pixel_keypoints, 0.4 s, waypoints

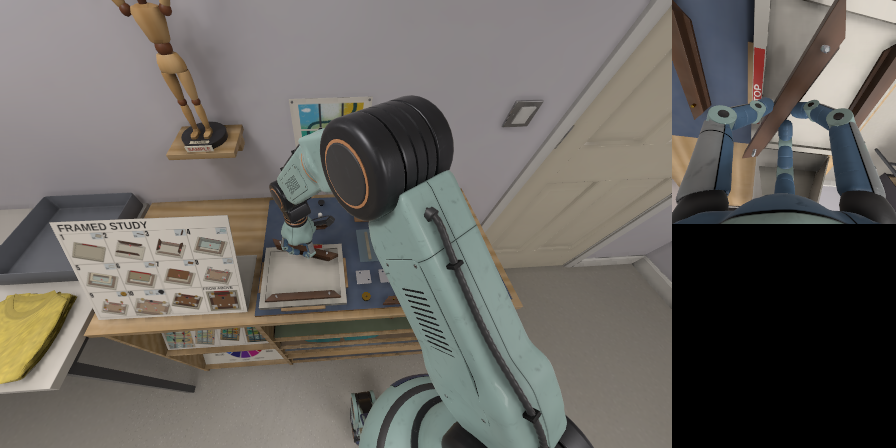R -102 79 766, 0 61 79, -27 76 -59, 21, tips 0 -22 147, 13 10 145, -14 10 145. Base. Camera 737, 0 -61 -79

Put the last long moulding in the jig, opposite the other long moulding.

R460512527465539518464550529t500506497i500496499m501497499 B500500500
